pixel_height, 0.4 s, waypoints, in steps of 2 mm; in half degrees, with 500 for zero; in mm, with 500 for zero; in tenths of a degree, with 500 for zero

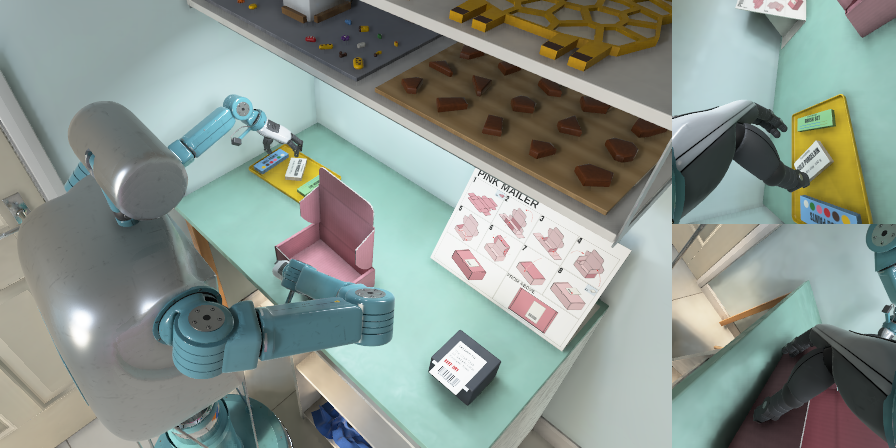R -137 1129 850, 29 91 28, -70 0 71, 93, tips 15 -8 124, 21 97 127, 5 102 125. L -195 1024 1292, 3 95 31, -99 -1 11, 72, tips 15 -3 124, 21 -90 126, 4 -90 125. Base. Camera 1962, -2 73 69, 100 3 0

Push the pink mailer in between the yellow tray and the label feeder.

R295283416500500500501t500499500i500504498m500500500 L282151469t500499500i500500500m500500500 B505502497
